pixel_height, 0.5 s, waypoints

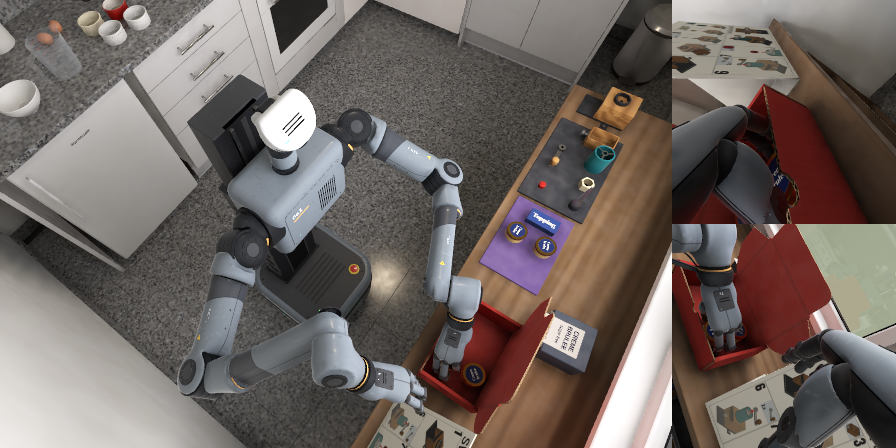R 53 925 54, -1 98 -21, 100 -1 -9, 96, tips 17 -13 122, 29 106 123, 6 107 125, -18 107 121. L 228 1146 144, 25 95 -21, 49 6 87, 68, tips 16 -4 124, 27 -89 125, 6 -89 125, -13 -40 66. Base. Camera 1175, -6 90 43, 100 6 0

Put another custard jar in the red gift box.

R388388250499500500500t500500500i500500500m500500500r500500500 L452349079500500500501t500501500i500500500m500500500r500500500 B500500500
